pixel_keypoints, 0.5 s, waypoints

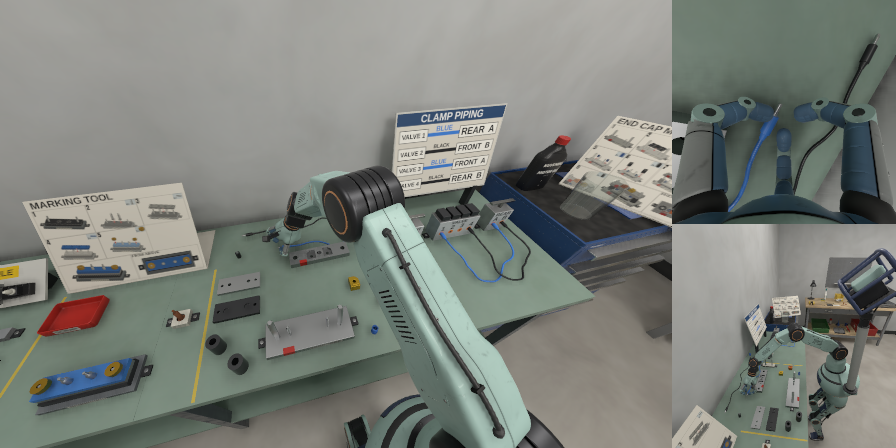R -210 78 855, -43 52 74, -16 -85 50, 26, tips 0 -21 132, 18 10 132, -18 11 132. Base. Head -15 45. Camera 673, 0 -71 -71

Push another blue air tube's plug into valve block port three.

R456494542446528528443509530t500500500i501500500m499501500 B500500500
